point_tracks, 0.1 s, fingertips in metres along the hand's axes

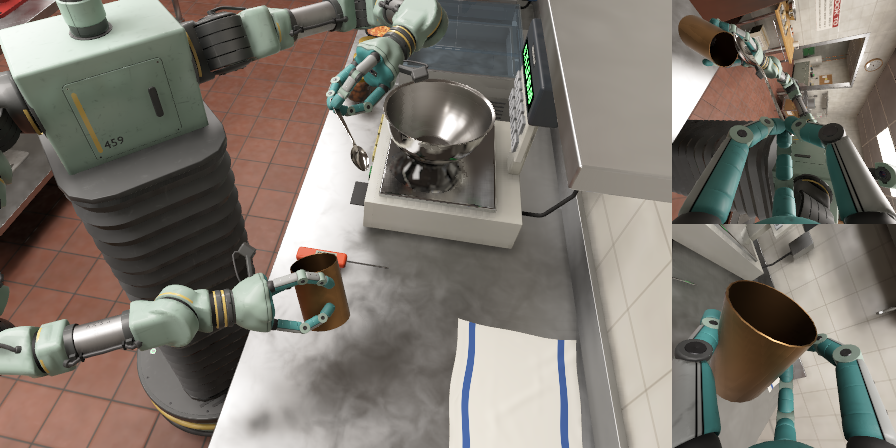R -23 117 804, 95 -11 30, 32 24 -92, 73, tips 0 -81 147, 21 16 148, -21 16 148. L 3 -204 809, -66 71 -26, 8 -27 -96, 0, tips 0 9 146, 4 -4 145, -6 -3 146. Camera 912, 0 -65 -76
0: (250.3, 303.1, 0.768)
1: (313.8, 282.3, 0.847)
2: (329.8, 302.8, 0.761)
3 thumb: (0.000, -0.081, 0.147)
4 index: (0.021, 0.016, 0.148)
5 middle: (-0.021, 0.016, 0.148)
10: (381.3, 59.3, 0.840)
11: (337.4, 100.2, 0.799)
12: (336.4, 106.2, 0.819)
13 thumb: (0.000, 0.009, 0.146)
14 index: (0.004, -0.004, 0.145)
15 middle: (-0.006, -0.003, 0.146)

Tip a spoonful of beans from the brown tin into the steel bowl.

0: (272.3, 275.9, 0.715)
1: (339.0, 264.1, 0.790)
2: (355.4, 264.4, 0.716)
3 thumb: (0.000, -0.065, 0.152)
4 index: (0.016, 0.004, 0.144)
5 middle: (-0.016, 0.004, 0.144)
10: (379.8, 69.2, 0.830)
11: (335.6, 108.2, 0.781)
12: (333.6, 118.7, 0.816)
13 thumb: (0.000, -0.010, 0.135)
14 index: (-0.018, 0.010, 0.128)
15 middle: (0.016, 0.010, 0.128)
